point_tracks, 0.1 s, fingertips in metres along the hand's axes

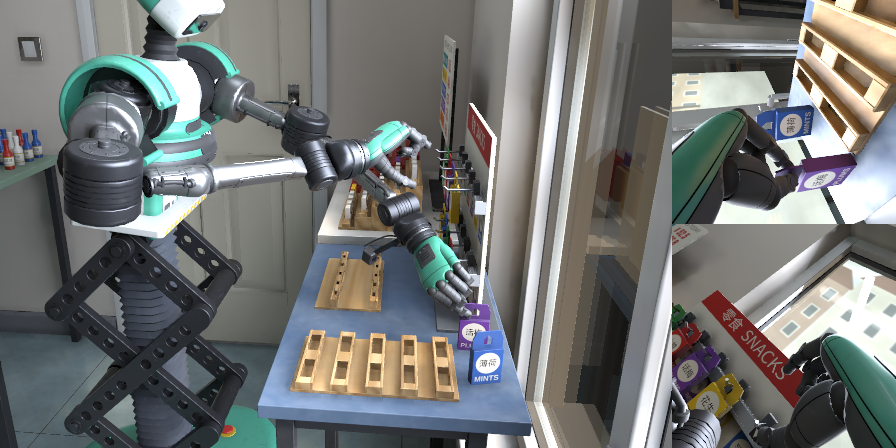R 146 -110 1111, 76 40 51, 36 -91 19, 43, tips 15 7 125, 15 86 126, 6 43 74, -9 40 66, -21 39 60. L 230 152 1096, 71 69 14, 15 -34 93, 0, tips 15 -40 124, 16 -53 125, 6 -44 67, -10 -40 60, -21 -40 54. Base. Camera 583, 0 -94 -33
0: (367.0, 129.7, 1.050)
1: (410.4, 177.4, 1.105)
2: (422.1, 146.2, 1.117)
3 thumb: (0.015, 0.007, 0.125)
4 index: (0.015, 0.086, 0.126)
5 middle: (0.006, 0.043, 0.074)
6 ring: (-0.009, 0.040, 0.066)
7 little: (-0.021, 0.039, 0.060)
10: (418.1, 262.3, 1.080)
11: (464.6, 306.0, 1.105)
12: (465.1, 311.2, 1.087)
13 thumb: (0.015, -0.040, 0.124)
14 index: (0.016, -0.053, 0.125)
15 middle: (0.006, -0.044, 0.067)
16 ring: (-0.010, -0.040, 0.060)
17 little: (-0.021, -0.040, 0.054)
base: (0.000, 0.000, 0.000)

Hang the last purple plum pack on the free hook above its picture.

0: (367.6, 117.5, 1.032)
1: (403.4, 168.5, 1.099)
2: (416.5, 138.0, 1.112)
6 ring: (-0.009, 0.040, 0.065)
10: (417.8, 262.4, 1.080)
11: (464.3, 306.2, 1.105)
12: (464.8, 311.4, 1.087)
13 thumb: (0.016, -0.046, 0.122)
14 index: (0.017, -0.046, 0.123)
15 middle: (0.006, -0.045, 0.065)
16 ring: (-0.010, -0.041, 0.058)
17 little: (-0.021, -0.041, 0.052)
